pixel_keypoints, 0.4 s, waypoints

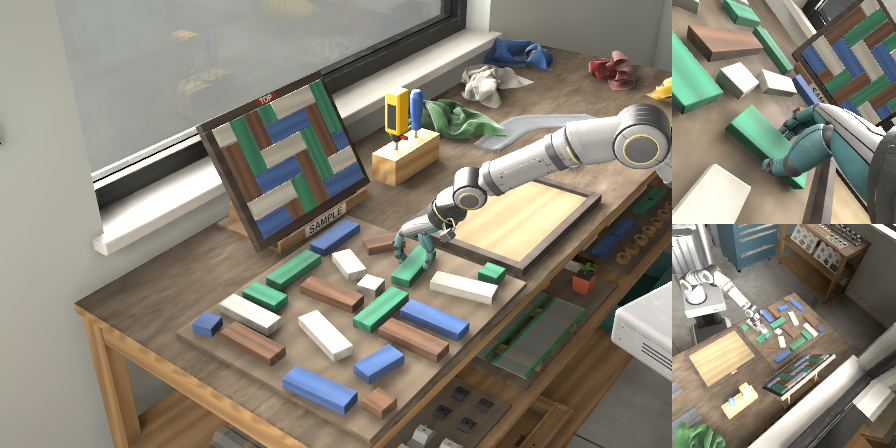R 158 75 1652, 3 85 52, -86 -24 45, 40, tips 13 13 105, 18 66 105, 3 66 105. Base. Camera 959, -3 -85 -52

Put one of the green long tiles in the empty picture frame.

R578477500586558502567550498t500508499i500495499m500497500
